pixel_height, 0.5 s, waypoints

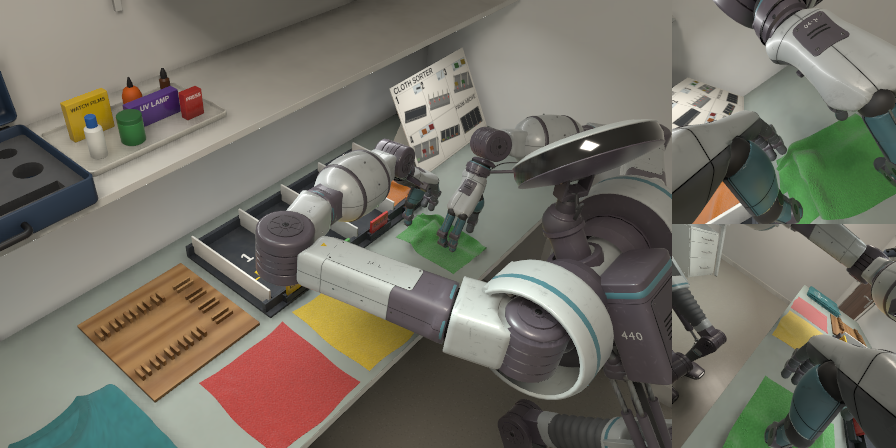R 354 1056 1264, 0 100 0, -66 0 -75, 76, tips 22 10 153, 30 106 154, 6 105 154. L 255 1055 1362, 1 100 1, -67 1 -74, 75, tips 21 -10 153, 30 -106 155, 6 -106 154. Base. Camera 1131, 1 63 78, 100 -2 0

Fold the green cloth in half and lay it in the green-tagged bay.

R451246069500500501499t500500500i500500500m500500500 L407218070500500500501t500500500i500500500m500500501 B500500500
